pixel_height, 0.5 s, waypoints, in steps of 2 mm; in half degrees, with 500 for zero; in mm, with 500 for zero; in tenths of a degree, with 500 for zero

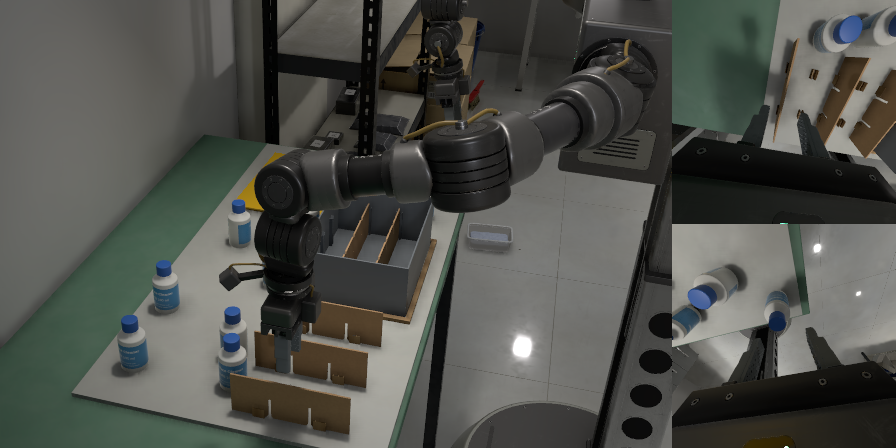R 290 837 1814, 20 98 -6, 29 0 96, 59. L -53 839 999, -1 100 0, 27 0 96, 40. Base. Camera 1824, 1 52 85, 100 -2 0

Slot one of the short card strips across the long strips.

R454124493 L288388457500500499484 B500500500
